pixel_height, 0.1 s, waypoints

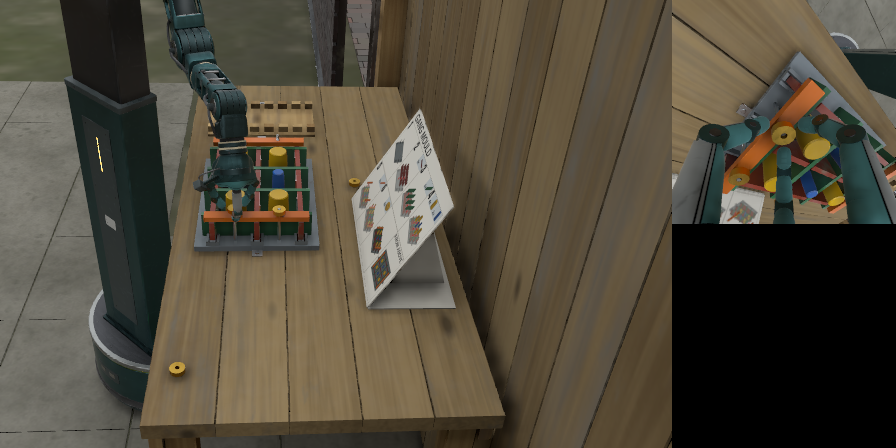R -188 944 1384, -5 98 20, -24 -21 95, 40, tips 0 -28 152, 24 14 152, -24 14 152. Base. Camera 1054, 3 58 82, 100 -5 0

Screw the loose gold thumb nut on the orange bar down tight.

R233205110500502500495t500506500i496498500m504498500 B500500500
